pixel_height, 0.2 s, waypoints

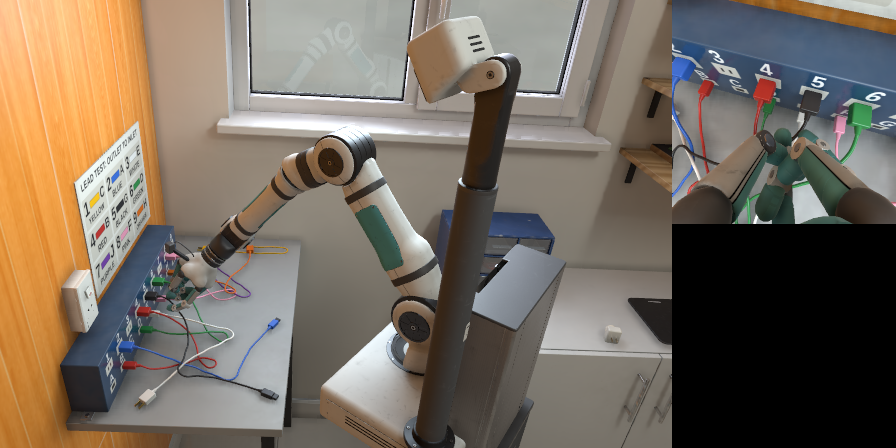R -379 841 1103, -68 70 -19, 38 57 73, 23, tips 0 24 110, -23 9 81, 16 20 148, 4 -8 128, -23 -8 147. Base. Camera 944, 3 48 88, 100 -5 0

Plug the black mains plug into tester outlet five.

R173301104499481499505t500504490i503498513m498499499r504496494l500500500 B500500500
